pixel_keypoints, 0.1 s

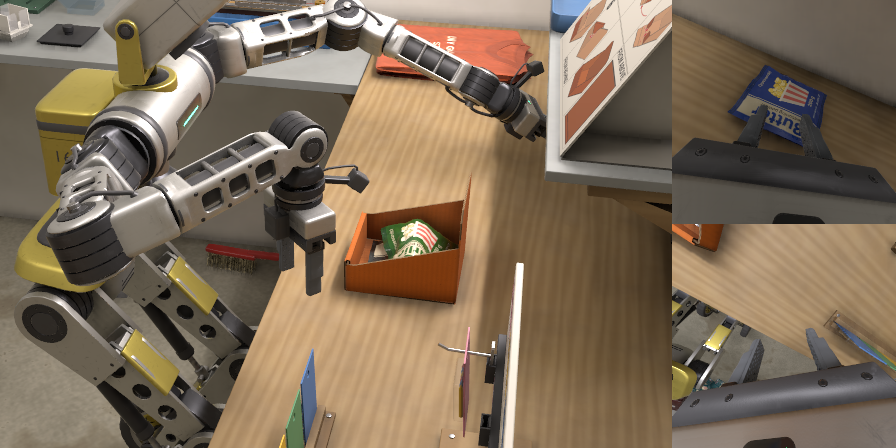R -50 68 1378, -1 84 54, 55 45 -70, 60. L 446 -169 1944, 84 43 33, 5 54 -84, 46. Base. Camera 950, 1 -85 -53

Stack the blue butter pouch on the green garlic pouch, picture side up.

R462462500 L687344506 B500500500
